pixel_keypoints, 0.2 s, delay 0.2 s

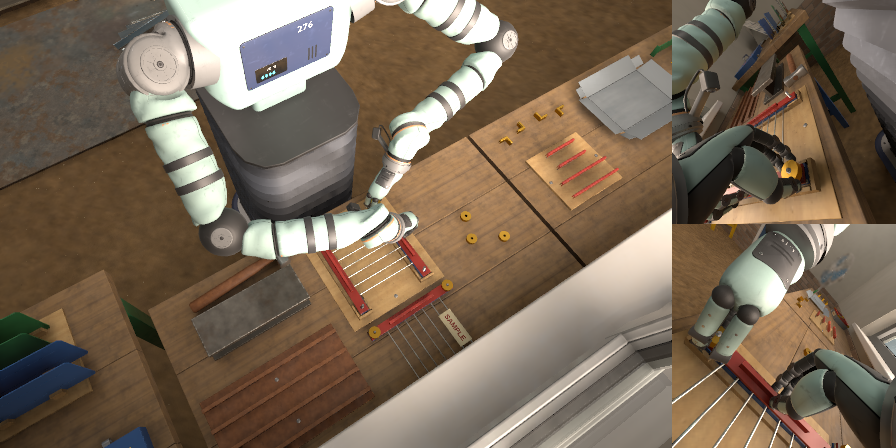R 151 23 1061, -1 43 90, 85 -47 23, 1, tips 11 33 104, 20 46 105, 4 46 104. L 97 -53 1096, 0 43 90, 52 -77 37, 15, tips 11 -25 104, 21 -53 105, 4 -52 105. Base. Camera 1001, 0 -43 -90

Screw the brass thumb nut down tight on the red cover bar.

R570480502560516503564512501t501517494i498491496m500491495 L543429499542463495535469503t508467484i496516494m500513494 B500500500
